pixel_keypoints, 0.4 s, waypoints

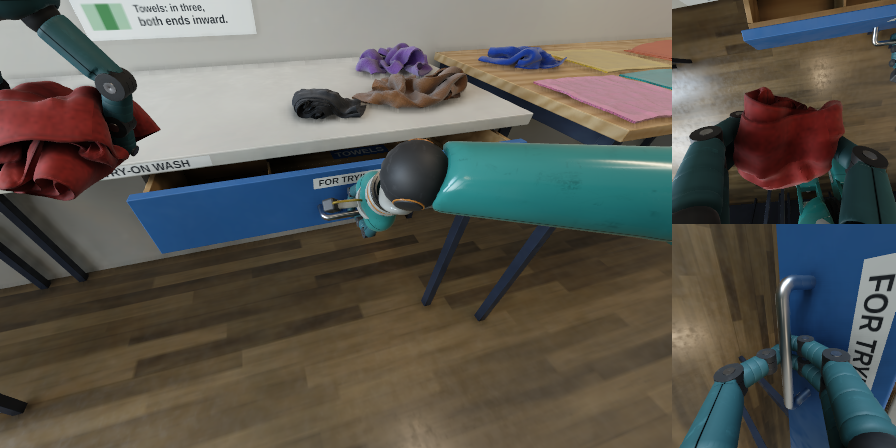R 43 -19 512, -17 14 98, -20 -98 10, 0, tips 0 -4 143, 12 3 146, -12 4 145. L -228 -75 239, 0 73 69, 100 -5 6, 46, tips 0 36 145, 12 -27 147, -12 -27 146. Base. Head -14 43. Camera 1044, 0 -73 -68

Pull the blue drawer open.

R603604133560599230557578231t500517489i500485492m500484492 L122110489278371493205375494t500500500i500500499m500500499 B500500500
